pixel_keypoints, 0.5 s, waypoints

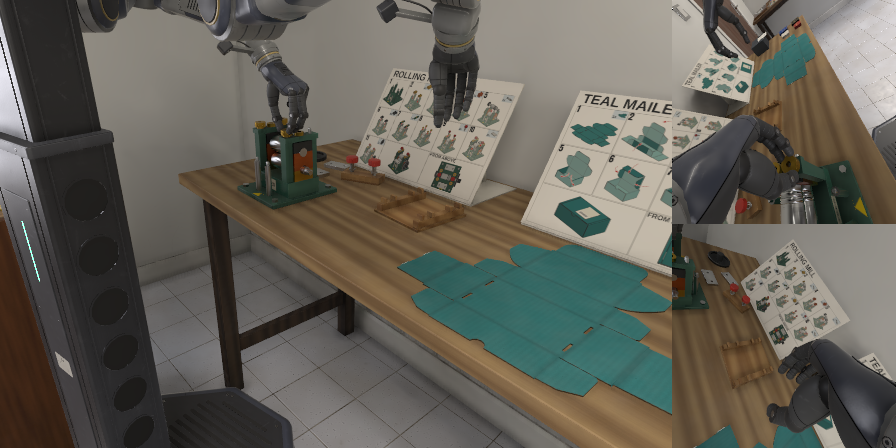R 183 -190 827, 0 91 41, 27 -39 88, 44, tips 15 17 124, 22 76 126, 4 76 126, -13 76 121, -27 78 109. L -111 -219 1056, -1 91 41, -81 -24 53, 18, tips 16 -30 125, 24 -62 125, 6 -63 125, -10 -43 56, -22 -42 51. Base. Camera 411, 0 -91 -41

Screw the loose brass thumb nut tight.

R609229500t500500500i500501500m500500500l500500500 L448270499451352500449355499t499485495i499508498m500506498r500501500l501501500 B500500500
